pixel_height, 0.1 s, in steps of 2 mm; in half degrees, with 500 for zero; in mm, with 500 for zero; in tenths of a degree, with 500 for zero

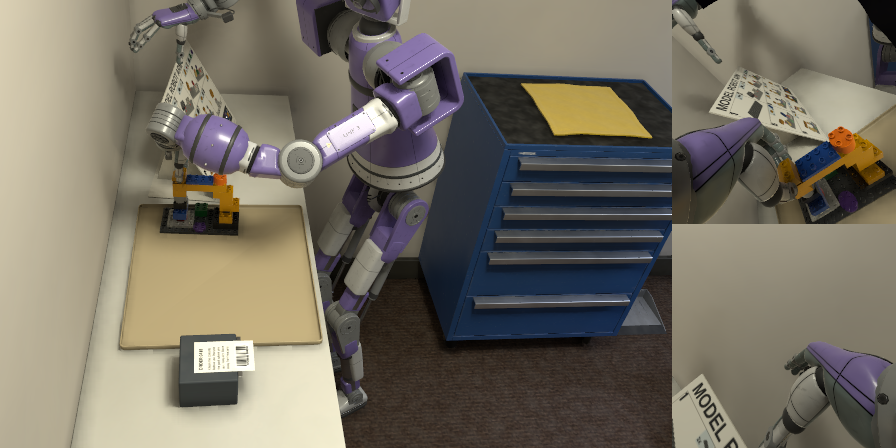R -356 784 1610, -35 92 -19, -82 -39 -42, 96, tips 15 -12 123, 21 106 124, 4 106 125, -13 107 122. L -267 973 1382, 0 100 0, 9 0 -100, 27, tips 15 -25 124, 23 -67 126, 6 -67 125, -10 -43 56. Base. Camera 1990, 7 62 78, 99 -11 0

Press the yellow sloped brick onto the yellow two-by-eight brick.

R157053603t500500500r500500500 L180173506500499500486t501486497i499507498m500507498r500500500 B500500500
